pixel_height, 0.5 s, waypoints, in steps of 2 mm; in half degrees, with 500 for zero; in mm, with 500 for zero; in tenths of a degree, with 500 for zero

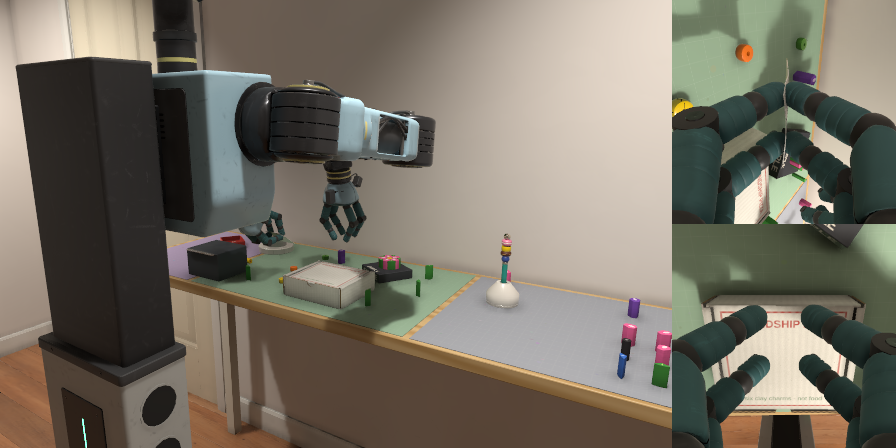R 17 306 1225, 8 99 11, 83 0 -56, 20, tips 19 -18 131, 19 18 131, -19 18 131, -19 -18 131. L -162 317 1269, 46 57 68, 32 -82 47, 0, tips 19 6 130, 19 -5 130, -19 -5 130, -19 6 131. Base. Camera 1245, 0 22 97, 100 1 0

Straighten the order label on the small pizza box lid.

R343232470500500500501t500500500i500500500m500500500r500499500 L312249455500501500500t499488494i501517491m501520488r501475484 B500500500
